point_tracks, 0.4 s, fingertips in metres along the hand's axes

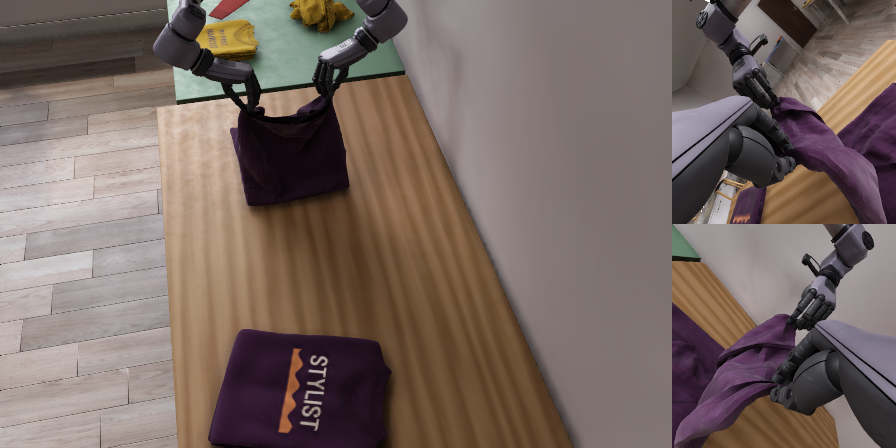R -208 -285 1689, 28 78 56, 94 -35 2, 2, tips 15 34 125, 21 51 126, 5 51 125, -11 48 122, -28 49 110. L -18 -323 1723, -18 85 50, 95 2 31, 2, tips 16 -42 123, 21 -59 126, 5 -58 126, -11 -52 121, -29 -53 109. Base. Camera 1370, 0 -66 -75
0: (229.0, 57.0, 1.622)
1: (243.0, 104.7, 1.689)
2: (251.8, 101.4, 1.689)
3 thumb: (0.015, 0.034, 0.125)
4 index: (0.021, 0.051, 0.126)
5 middle: (0.005, 0.051, 0.125)
6 ring: (-0.011, 0.048, 0.122)
7 little: (-0.028, 0.049, 0.110)
10: (336.8, 41.4, 1.663)
11: (332.0, 90.0, 1.727)
12: (323.5, 89.3, 1.720)
13 thumb: (0.016, -0.042, 0.123)
14 index: (0.021, -0.059, 0.126)
15 middle: (0.005, -0.058, 0.126)
16 ring: (-0.011, -0.052, 0.121)
17 little: (-0.029, -0.053, 0.109)
base: (0.000, 0.000, 0.000)

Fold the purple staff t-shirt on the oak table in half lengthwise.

0: (226.8, 58.4, 1.675)
1: (240.1, 105.1, 1.739)
2: (247.8, 102.4, 1.740)
3 thumb: (0.017, 0.059, 0.115)
4 index: (0.020, 0.037, 0.120)
5 middle: (0.005, 0.044, 0.122)
6 ring: (-0.011, 0.047, 0.122)
10: (332.7, 42.4, 1.717)
11: (329.5, 89.9, 1.778)
12: (321.8, 89.5, 1.773)
13 thumb: (0.018, -0.058, 0.116)
14 index: (0.020, -0.046, 0.121)
15 middle: (0.005, -0.051, 0.123)
16 ring: (-0.011, -0.051, 0.121)
